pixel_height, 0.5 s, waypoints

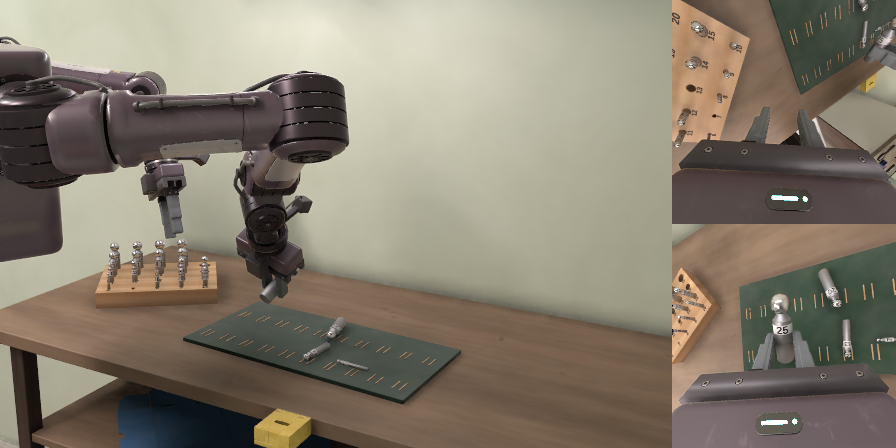R -101 468 1338, 4 83 56, 82 30 -50, 24. L -312 412 1502, 20 91 -37, 45 -42 -78, 38. Base. Camera 586, 0 25 97, 100 -2 0

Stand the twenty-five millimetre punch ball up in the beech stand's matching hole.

R245273134516444482477 L190222199482502489500 B500500500
